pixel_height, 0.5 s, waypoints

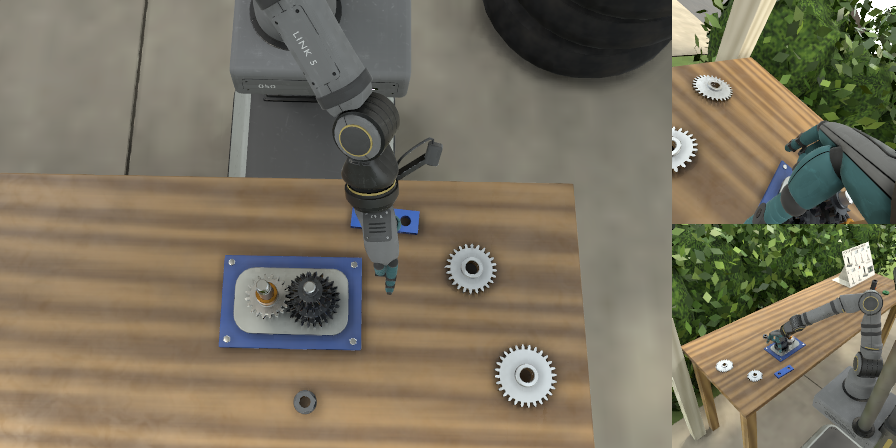R 71 913 225, 14 99 0, -2 0 -100, 58, tips 13 -10 103, 13 85 105, 5 37 62. Base. Camera 1035, 0 96 28, 100 0 0

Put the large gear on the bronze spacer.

R475249045501500516501t500500500i500503499m500500499 B500500500
